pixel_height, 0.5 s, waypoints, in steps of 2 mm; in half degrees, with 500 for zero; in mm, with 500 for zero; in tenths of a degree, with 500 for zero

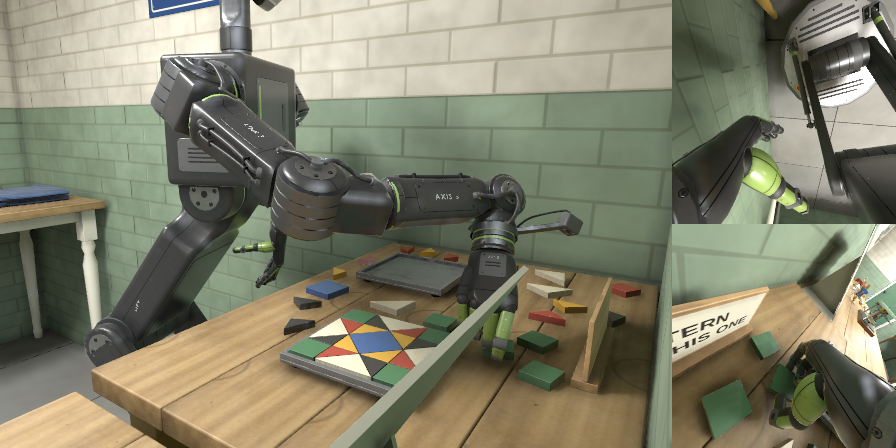R 222 308 604, 1 100 0, -33 0 -95, 22, tips 16 20 106, 17 72 107, 6 44 70, -10 40 62, -21 39 56. L -233 380 1229, -89 46 1, -45 -87 -21, 96, tips 15 12 123, 21 -106 124, 4 -106 125, -13 -107 122, -28 -104 102. Base. Camera 1135, 0 21 98, 100 0 0

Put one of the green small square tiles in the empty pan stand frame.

R479320429500484500485t501507499i501493499m500500494r500500496l500501496 L248266378500500500500 B500500500
